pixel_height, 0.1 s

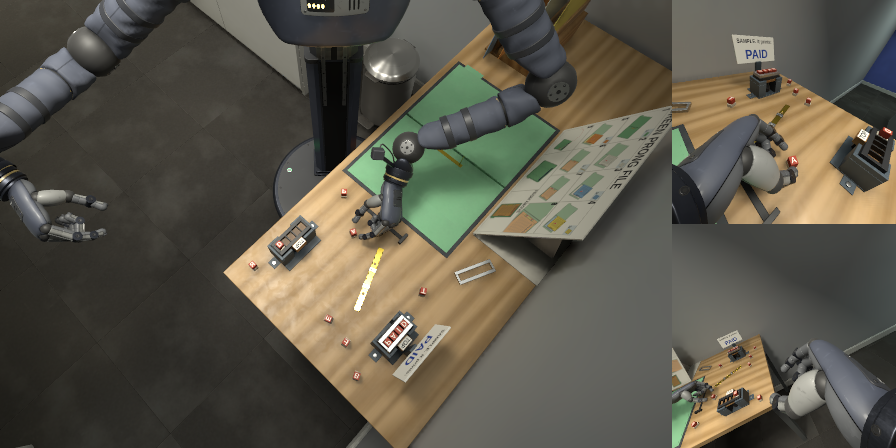R -436 692 274, 81 57 14, 17 0 -99, 22, tips 15 21 124, 15 73 125, 6 44 74, -10 41 66, -21 39 60. L 54 942 349, -68 69 -24, -33 0 94, 16, tips 16 -25 124, 15 -69 126, 6 -43 74, -10 -40 66, -21 -39 60. Base. Camera 981, -1 93 36, 100 1 0

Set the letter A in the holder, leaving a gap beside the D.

R098218288500500500499t500500500i500500500m500500500r500500500l500500500 L355229029500500500495t499497500i499505500m500500500r500500500l500500500 B500500500
